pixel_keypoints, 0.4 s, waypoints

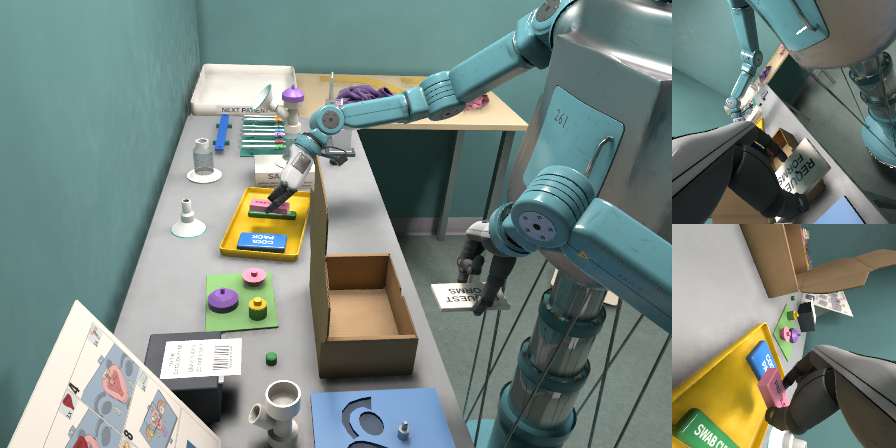R -144 -45 1237, -62 63 48, -15 50 -85, 15, tips 15 26 124, 15 68 125, 6 45 64. L 191 93 780, -23 84 49, 12 52 -85, 34, tips 15 -12 125, 16 -79 126, 6 -44 66. Base. Camera 684, 6 -85 -52

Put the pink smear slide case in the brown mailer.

R505395445471451437470458447t501511498i501490498m500500500 L664489500637609508629584492t500494500i500506500m500500501 B500500500
